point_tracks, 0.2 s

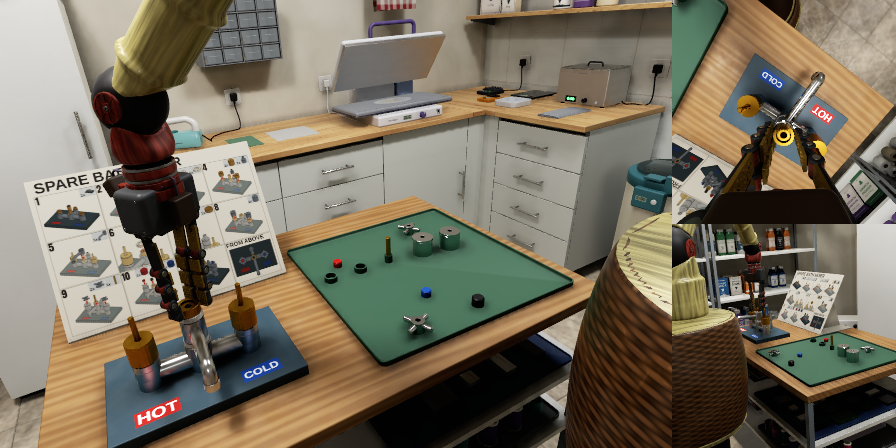R -217 108 618, 8 90 42, -44 41 -80, 32. Base. Camera 486, -7 -90 -42
0: (163.9, 222.4, 0.568)
1: (196.9, 288.1, 0.639)
2: (171.1, 307.9, 0.598)
base: (0.000, 0.000, 0.000)

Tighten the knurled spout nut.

0: (164.3, 222.1, 0.568)
1: (191.3, 294.0, 0.626)
2: (178.2, 300.8, 0.612)
